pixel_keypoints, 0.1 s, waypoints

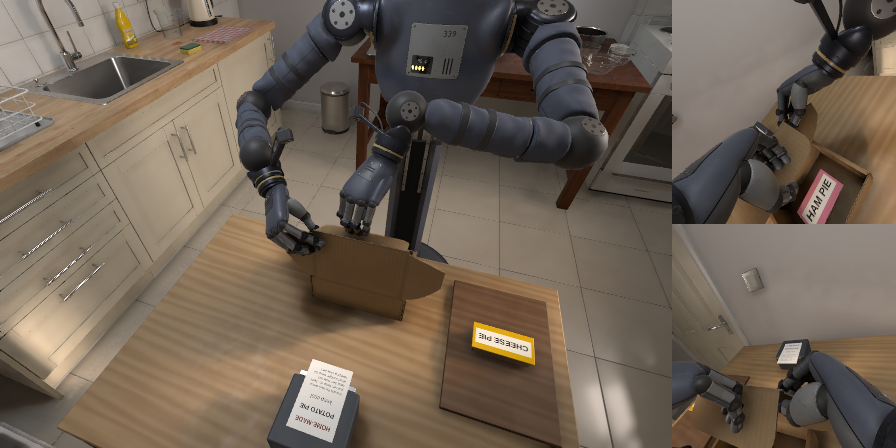R -34 33 679, 78 59 20, -32 65 -69, 0, tips 15 38 124, 21 51 125, 4 53 125, -12 53 122, -28 51 110. L 43 -8 701, 1 73 68, 69 -50 53, 25, tips 15 -26 125, 21 -66 125, 4 -66 124, -12 -66 121, -28 -70 109. Camera 680, -1 -73 -69

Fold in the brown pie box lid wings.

R430468498482519499479529499t503518493i499493497m500498499r500498499l501499500 L523417494527482496513500496t500499499i500500500m500499501r500498501l500500500
